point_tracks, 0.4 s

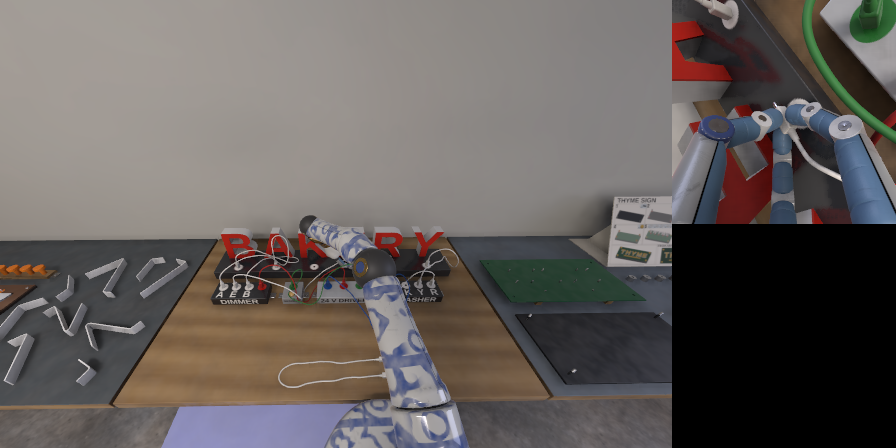R 60 147 908, 59 56 59, -77 61 20, 7, tips 0 -10 145, 11 3 146, -12 5 146. Base. Camera 717, 0 -82 -58
0: (332.3, 244.4, 0.837)
1: (352.6, 257.2, 0.905)
2: (347.3, 261.1, 0.910)
3: (0.000, -0.010, 0.145)
4: (0.011, 0.003, 0.146)
5: (-0.012, 0.005, 0.146)
base: (0.000, 0.000, 0.000)

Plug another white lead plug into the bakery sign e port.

0: (332.4, 239.5, 0.819)
1: (352.4, 253.5, 0.887)
2: (348.4, 256.4, 0.891)
3: (0.000, -0.007, 0.143)
4: (0.001, 0.000, 0.141)
5: (-0.003, 0.001, 0.141)
